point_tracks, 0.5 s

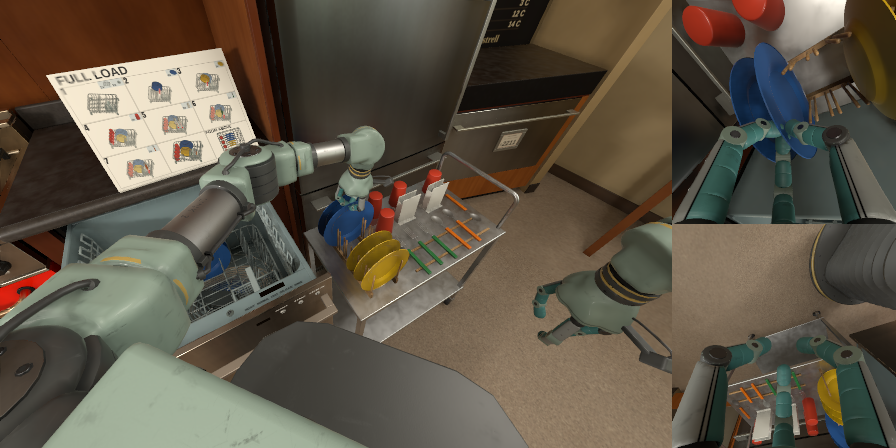R 401 189 473, 0 66 75, -94 -25 22, 34, tips 0 -25 146, 22 12 146, -21 12 147. L 46 -60 794, -10 52 85, 50 77 -41, 2, tips 0 10 145, 7 -5 143, -6 -5 144. Base. Head 20 48. Camera 920, 0 -67 -75
0: (600.8, 295.6, 0.384)
1: (567.0, 329.7, 0.467)
2: (534.3, 319.8, 0.479)
3: (0.000, -0.025, 0.146)
4: (0.022, 0.012, 0.146)
5: (-0.021, 0.012, 0.147)
10: (356.2, 177.9, 0.692)
11: (351.4, 206.3, 0.789)
12: (347.7, 201.1, 0.798)
13: (0.000, 0.010, 0.145)
14: (0.007, -0.005, 0.143)
15: (-0.006, -0.005, 0.144)
base: (0.000, 0.000, 0.000)
head: (0.349, 0.836)

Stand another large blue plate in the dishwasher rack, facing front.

0: (600.8, 295.6, 0.383)
1: (567.1, 329.8, 0.467)
2: (534.2, 319.8, 0.479)
4: (0.022, 0.013, 0.147)
5: (-0.022, 0.012, 0.147)
10: (358.2, 152.9, 0.634)
11: (352.7, 186.6, 0.732)
12: (349.1, 181.8, 0.740)
13: (0.000, -0.001, 0.140)
14: (-0.001, 0.001, 0.139)
15: (0.002, 0.003, 0.138)
